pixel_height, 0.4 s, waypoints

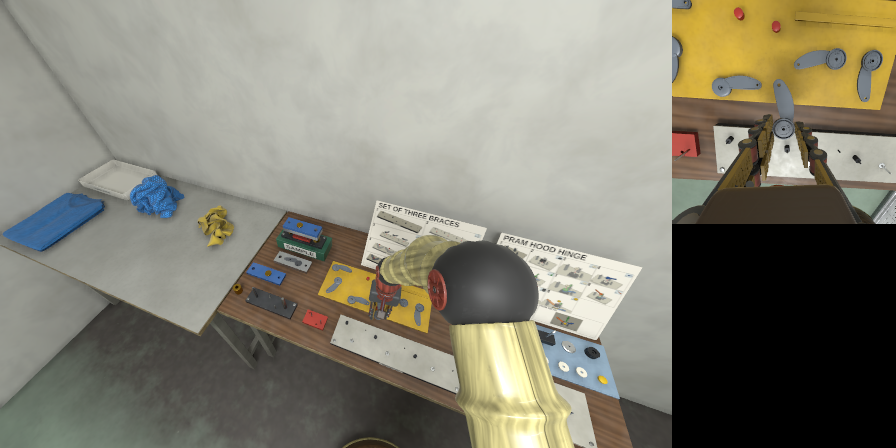R 154 890 390, 0 100 0, 97 0 -25, 31. Base. Camera 975, 0 73 68, 100 0 0

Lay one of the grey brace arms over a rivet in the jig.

R384330085499571500469 B500500500
